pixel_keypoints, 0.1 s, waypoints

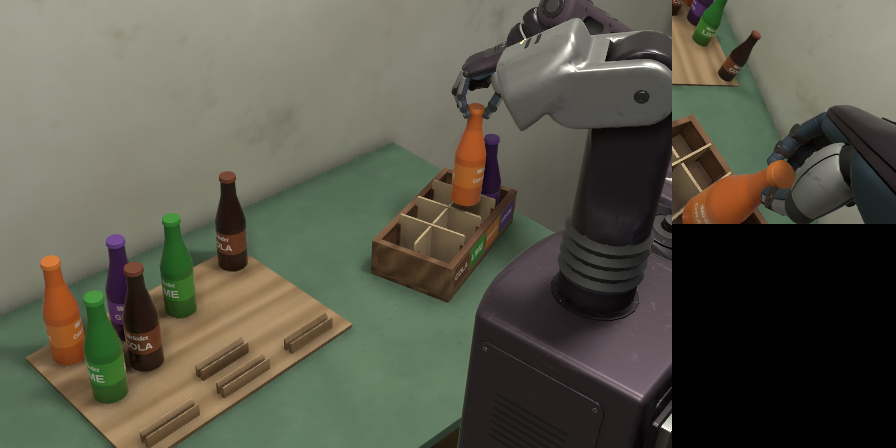R 218 -176 1386, -7 78 62, -97 -21 15, 15, tips 13 25 104, 21 52 105, 5 53 105, -8 35 47, -18 35 43. Base. Camera 915, 1 -82 -58

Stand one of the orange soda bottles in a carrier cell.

R658220502651327503637323502t502520493i498489496m500490495r500500500l501499501 B500500500
